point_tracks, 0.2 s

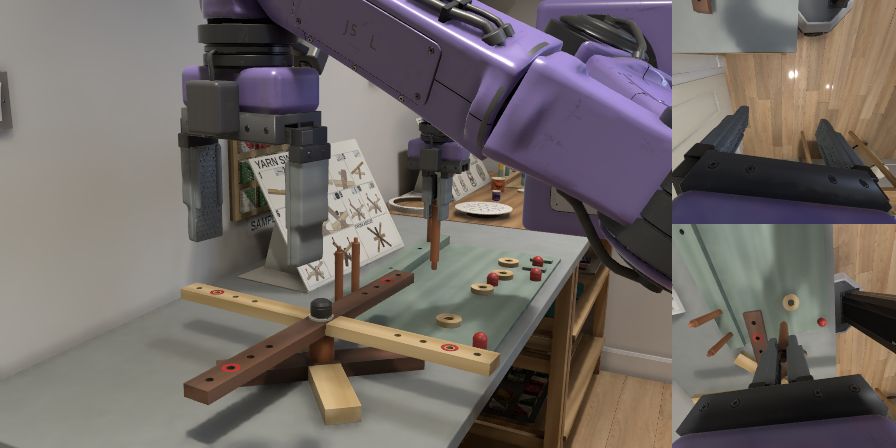R 172 -21 1218, -1 97 24, 87 13 -48, 14. L -63 8 533, -1 97 24, 78 15 -60, 94. Base. Camera 490, 0 -97 -24
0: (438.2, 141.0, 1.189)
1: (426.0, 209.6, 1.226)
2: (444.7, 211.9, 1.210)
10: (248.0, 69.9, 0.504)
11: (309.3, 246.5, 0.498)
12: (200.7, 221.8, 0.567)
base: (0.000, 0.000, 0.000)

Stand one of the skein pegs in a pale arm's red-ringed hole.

0: (443.5, 148.1, 1.110)
1: (434.0, 222.2, 1.141)
2: (446.4, 223.1, 1.136)
10: (247.7, 70.0, 0.504)
11: (309.2, 246.6, 0.498)
12: (200.6, 221.9, 0.567)
